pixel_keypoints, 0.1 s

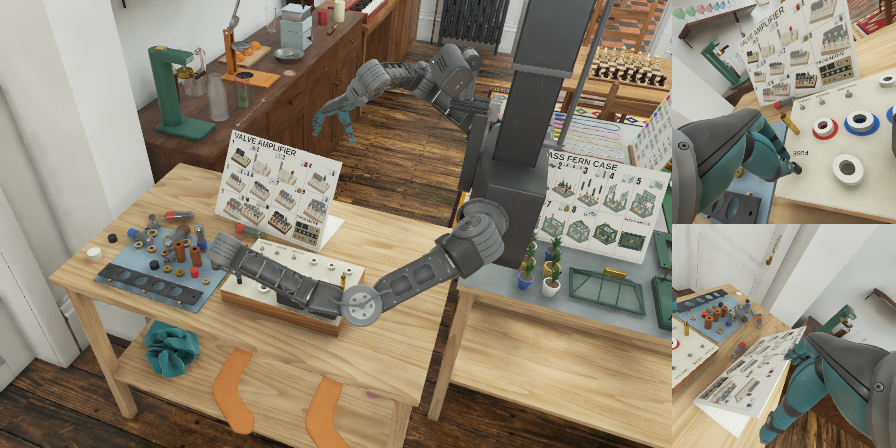R -7 -267 1513, -3 77 63, -94 -24 25, 96, tips 15 -12 123, 21 106 124, 4 106 125, -13 107 122. L -277 136 1425, -3 73 68, 16 67 -72, 0, tips 15 -38 124, 16 -55 126, 6 -45 66, -10 -42 59. Base. Camera 1936, 3 -77 -63

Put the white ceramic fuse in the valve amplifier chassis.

R498311500 L397527502402578500402566504t501495498i501505498m500500500r500500500
